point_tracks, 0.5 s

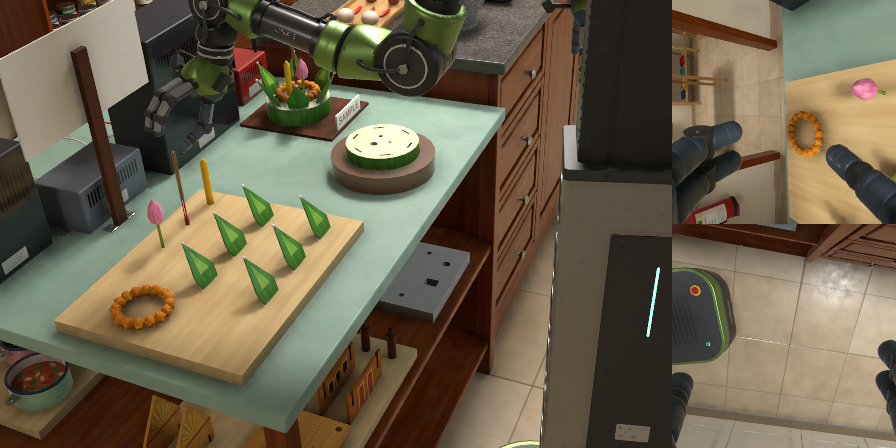R 490 -323 1726, 7 84 54, 20 -55 81, 126, tips 0 -75 146, 12 74 147, -12 74 147. L -276 -148 1445, -52 85 -8, 43 34 83, 59, tips 0 39 145, 12 -38 147, -12 -38 147. Base. Camera 896, -7 -83 -55
0: (586.1, 2.0, 1.661)
1: (582.2, 75.8, 1.667)
2: (580.0, 46.8, 1.785)
3: (0.000, -0.075, 0.146)
4: (0.012, 0.074, 0.147)
5: (-0.012, 0.074, 0.147)
10: (207.6, 73.7, 1.454)
11: (183.3, 144.0, 1.478)
12: (155.0, 123.8, 1.412)
13: (0.000, 0.039, 0.145)
14: (0.012, -0.038, 0.147)
15: (-0.012, -0.038, 0.147)
base: (0.000, 0.000, 0.000)

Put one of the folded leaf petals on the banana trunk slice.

0: (586.3, 2.0, 1.661)
1: (582.2, 75.8, 1.667)
2: (580.1, 46.8, 1.785)
10: (179.2, 82.3, 1.459)
11: (189.4, 155.9, 1.494)
12: (189.8, 149.0, 1.415)
14: (0.012, -0.037, 0.147)
15: (-0.012, -0.037, 0.146)
base: (0.000, 0.000, -0.001)
